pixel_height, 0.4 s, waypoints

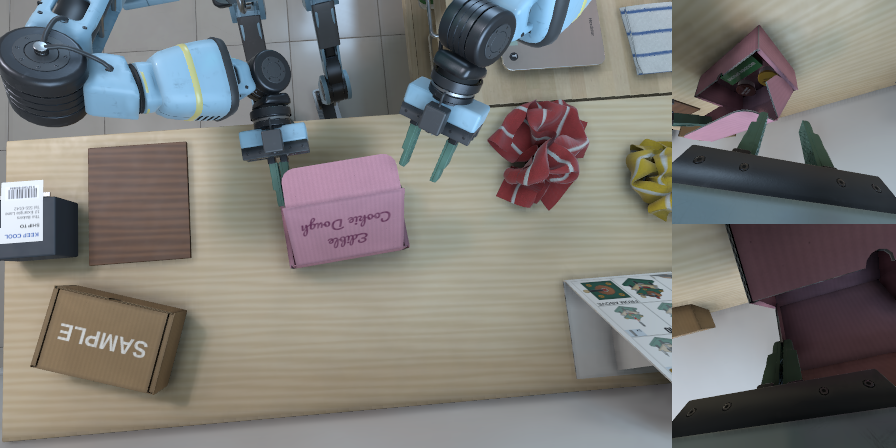R -76 726 133, 16 20 -97, 99 -3 15, 2. L 146 654 174, -19 75 -64, 82 -24 -52, 45. Base. Camera 860, 2 99 12, 100 -2 0

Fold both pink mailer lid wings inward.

R284198133500500500498 L400172217532536479505 B500500500
